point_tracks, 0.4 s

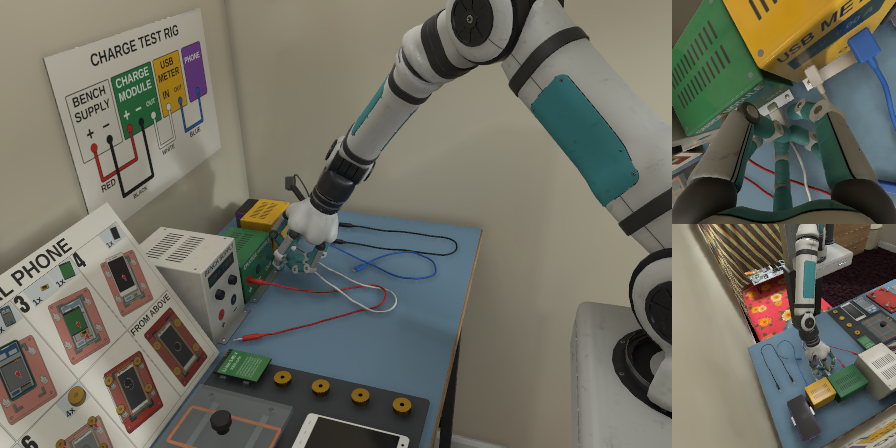R -93 73 1102, -47 73 50, 84 55 -1, 0, tips 0 0 127, 20 -6 147, 9 8 132, -9 8 132, -20 -6 147. Base. Camera 647, -4 -87 -50
0: (314.9, 215.3, 1.043)
1: (282.5, 257.8, 1.103)
2: (291.2, 263.5, 1.102)
3: (0.000, 0.000, 0.127)
4: (0.020, -0.006, 0.147)
5: (0.009, 0.008, 0.132)
6: (-0.009, 0.008, 0.132)
7: (-0.020, -0.006, 0.147)
base: (0.000, 0.000, 0.000)

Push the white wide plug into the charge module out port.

0: (312.9, 215.1, 1.046)
1: (279.7, 257.1, 1.105)
2: (288.2, 262.9, 1.105)
3: (0.000, 0.003, 0.126)
4: (0.019, -0.007, 0.147)
5: (0.004, 0.004, 0.127)
6: (-0.006, 0.006, 0.130)
7: (-0.020, -0.006, 0.146)
